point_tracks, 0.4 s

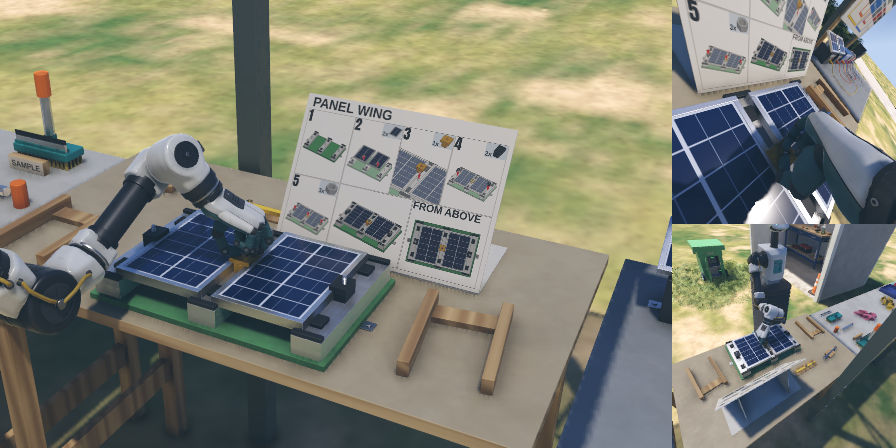R -160 59 1471, -2 88 47, 100 0 4, 2, tips 14 34 106, 19 59 107, 6 44 63, -10 42 56, -22 41 51. Base. Camera 811, 2 -88 -47
0: (241.4, 195.0, 1.415)
1: (237.4, 256.5, 1.470)
2: (250.1, 256.5, 1.471)
3: (0.014, 0.034, 0.106)
4: (0.019, 0.059, 0.107)
5: (0.006, 0.044, 0.063)
6: (-0.010, 0.042, 0.056)
7: (-0.022, 0.041, 0.051)
base: (0.000, 0.000, 0.000)

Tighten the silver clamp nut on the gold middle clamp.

0: (241.6, 195.2, 1.414)
1: (236.0, 256.8, 1.470)
2: (251.7, 256.8, 1.471)
3: (0.014, 0.030, 0.106)
4: (0.020, 0.063, 0.107)
5: (0.006, 0.043, 0.064)
6: (-0.009, 0.041, 0.056)
7: (-0.021, 0.040, 0.052)
